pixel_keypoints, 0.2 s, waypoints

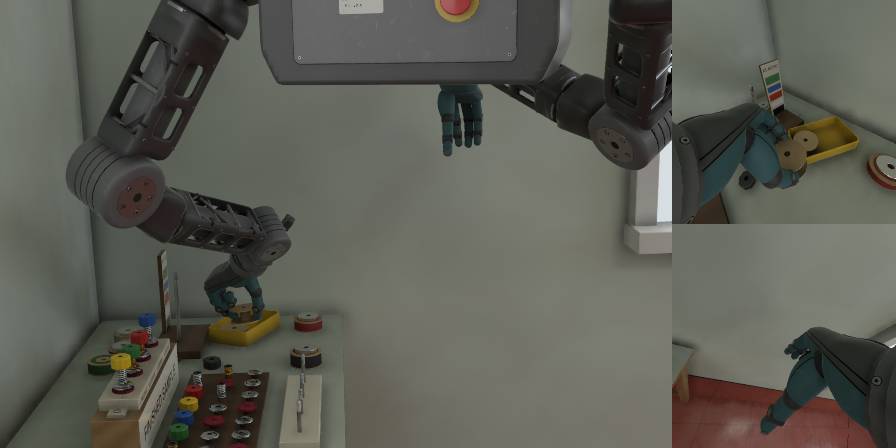R 207 -138 1640, 3 98 22, 33 -21 92, 96, tips 15 -12 123, 21 106 124, 4 106 125, -13 107 122. L -170 156 1693, 19 79 58, 91 7 -40, 35, tips 15 -15 124, 24 -73 125, 6 -58 125, -10 -41 58. Base. Camera 591, -3 -98 -21

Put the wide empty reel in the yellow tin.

R617277500 L388543511415622511398615511t501493500i500501500m500504499r499499499 B500500500
